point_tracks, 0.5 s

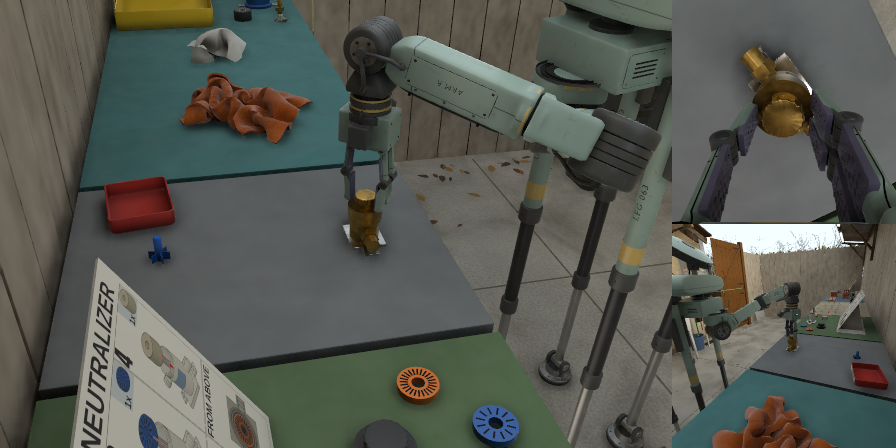R 50 -52 1071, -2 83 55, 90 25 -36, 46. Base. Camera 1484, 2 -83 -55
0: (368.6, 124.2, 1.004)
1: (347.1, 186.7, 1.082)
2: (384.0, 196.2, 1.059)
base: (0.000, 0.000, 0.000)

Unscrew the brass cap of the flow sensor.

0: (368.6, 125.7, 1.005)
1: (358.1, 190.8, 1.076)
2: (372.5, 194.6, 1.067)
